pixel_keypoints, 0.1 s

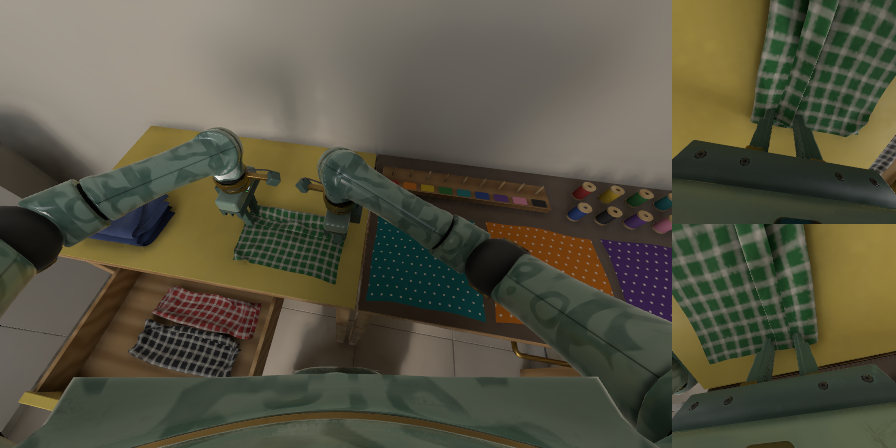R 9 21 608, 0 53 85, 21 -83 52, 28. L -214 -23 634, 0 53 85, -20 83 -52, 28. Base. Head 0 58. Camera 1306, 0 -53 -85

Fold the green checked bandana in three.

R503472493500532488505500500 L398442493410504489419474500 B500500500
